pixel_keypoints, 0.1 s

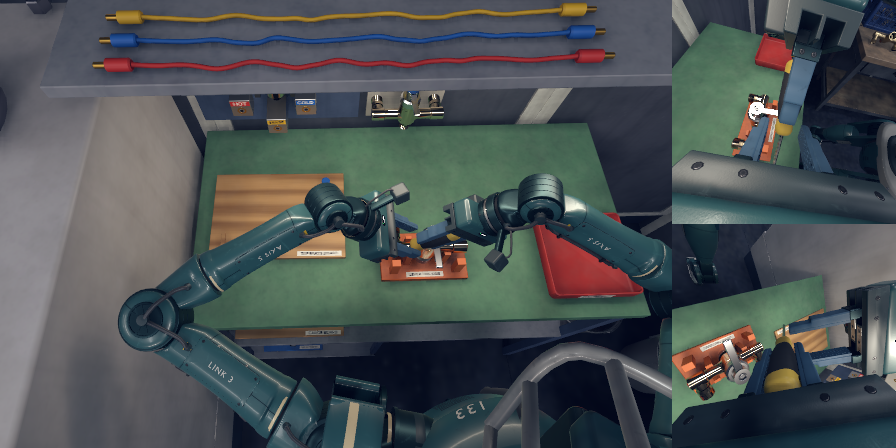R 174 29 778, -64 32 70, -77 -26 -59, 29. L 140 30 779, 73 26 63, 2 92 -40, 42. Base. Camera 994, 1 -40 -91

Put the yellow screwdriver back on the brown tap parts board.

R650490500596525490589520512 L538502517580534526579519505
